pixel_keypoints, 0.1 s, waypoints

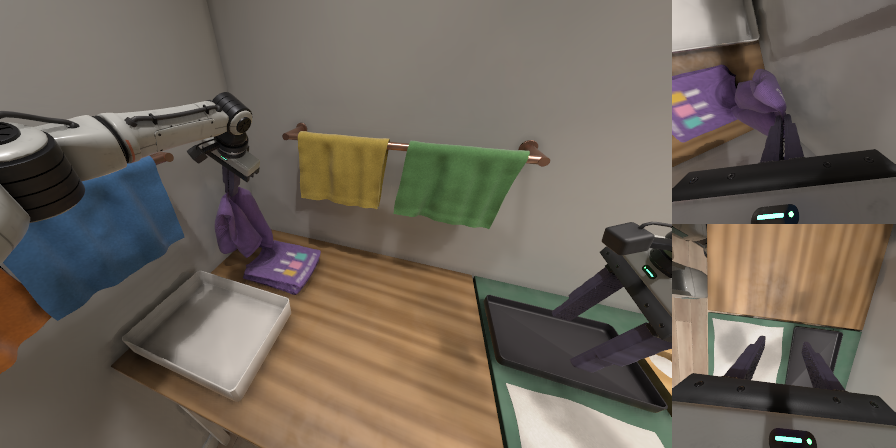R 371 174 351, -5 75 66, 34 -61 72, 69. L -304 -98 657, -37 46 80, -82 -57 -5, 4. Base. Head 10 35. Camera 1357, 0 -82 -57

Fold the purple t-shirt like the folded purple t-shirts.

R810603499749710500725628499 L395406500393446500398451499 B500500500 E501500
